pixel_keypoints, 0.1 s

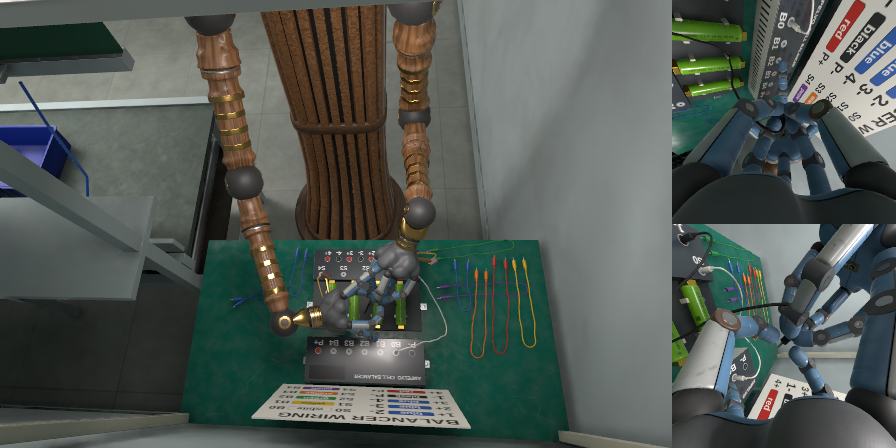R 129 232 1210, 97 -15 20, 25 51 -82, 25, tips 0 -21 163, 134 0 167, 0 23 163, -143 0 161. L 133 211 1197, -30 85 43, 82 46 -33, 6, tips 0 11 178, 13 1 178, 0 -14 177, -12 0 178. Base. Camera 1466, -10 -39 -92

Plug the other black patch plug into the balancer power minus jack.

R497630495535611492539625498t500500500i515500487m500499501r496500497 L560557501547610502542605500t500484490i479496486m500521486r522502486 B500500500
